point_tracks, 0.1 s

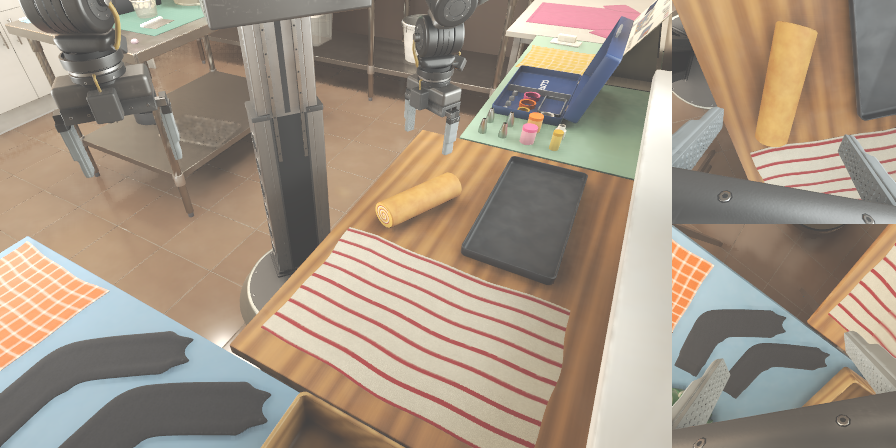R -289 -94 629, 4 75 66, 95 -24 22, 110. L 196 -187 941, 4 75 65, 53 54 -65, 110. Base. Camera 1482, -4 -76 -65
0: (98.8, 74.9, 0.550)
1: (82.8, 166.8, 0.615)
2: (178.5, 147.7, 0.643)
10: (432.8, 80.7, 0.863)
11: (448.2, 148.2, 0.899)
12: (407.5, 123.2, 0.984)
base: (0.000, 0.000, 0.000)

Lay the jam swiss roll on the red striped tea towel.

0: (104.9, 90.3, 0.563)
1: (88.6, 178.8, 0.628)
2: (182.1, 159.6, 0.656)
10: (431.6, 91.0, 0.876)
11: (446.9, 157.1, 0.912)
12: (406.8, 131.7, 0.997)
